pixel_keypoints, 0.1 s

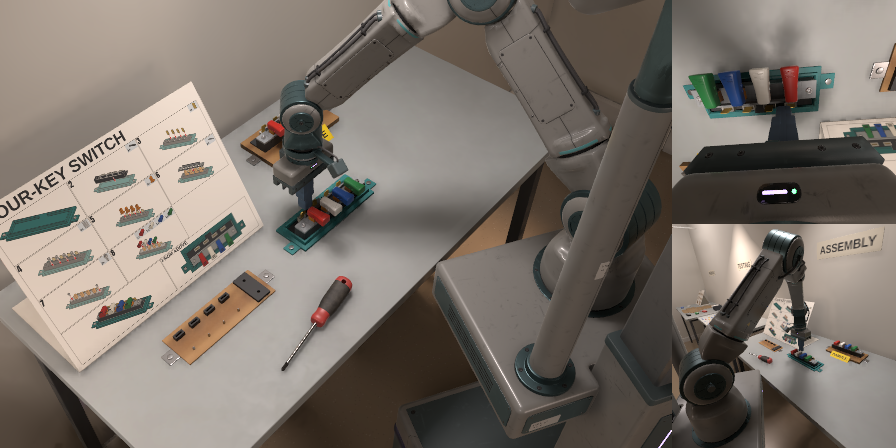R -57 -42 1413, 0 67 75, -65 57 -51, 0. Base. Camera 1076, 1 -67 -75

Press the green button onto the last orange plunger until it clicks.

R463401499 B500500500
